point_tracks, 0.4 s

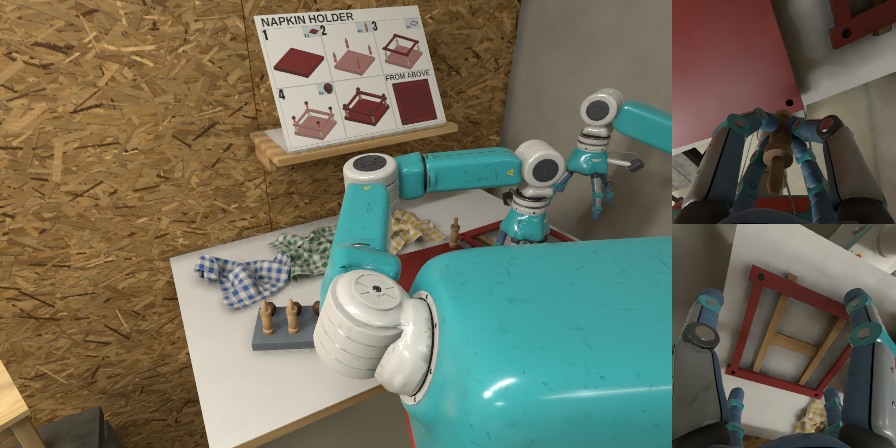R 557 -54 964, 4 88 48, -100 5 -3, 126, tips 0 -73 123, 72 0 123, 0 72 123, -72 0 123. L 357 82 825, 4 88 48, 69 -37 62, 14, tips 0 11 122, 15 0 122, 0 -16 122, -13 0 122. Base. Camera 603, -4 -87 -49
0: (589.8, 149.7, 0.907)
1: (607.5, 198.0, 0.966)
2: (545.2, 201.4, 0.963)
3: (0.000, -0.073, 0.123)
4: (0.072, 0.000, 0.123)
5: (0.000, 0.072, 0.123)
6: (-0.072, 0.000, 0.123)
10: (527.0, 210.5, 0.768)
11: (519.5, 261.1, 0.836)
12: (512.3, 268.4, 0.815)
13: (0.000, 0.011, 0.122)
14: (0.015, 0.000, 0.122)
15: (0.000, -0.016, 0.122)
16: (-0.013, 0.000, 0.122)
base: (0.000, 0.000, 0.000)

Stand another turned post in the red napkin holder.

0: (589.7, 149.7, 0.906)
1: (607.4, 197.9, 0.966)
2: (545.1, 201.3, 0.962)
10: (531.0, 210.6, 0.768)
11: (522.0, 262.5, 0.832)
12: (517.8, 266.9, 0.819)
13: (0.000, -0.023, 0.090)
14: (-0.028, -0.001, 0.074)
15: (0.000, 0.028, 0.073)
16: (0.030, -0.001, 0.073)
